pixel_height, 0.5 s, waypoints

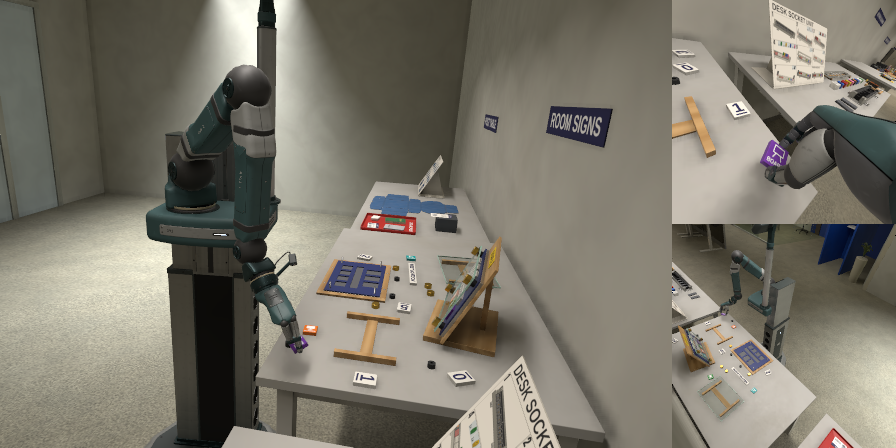R -63 541 888, 33 94 11, 32 0 -95, 19, tips 15 23 125, 15 70 126, 6 44 66. Base. Camera 606, 1 28 96, 100 -5 0

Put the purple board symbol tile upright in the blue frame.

R296341065500500500485t501506499i501494499m500500499 B526503634
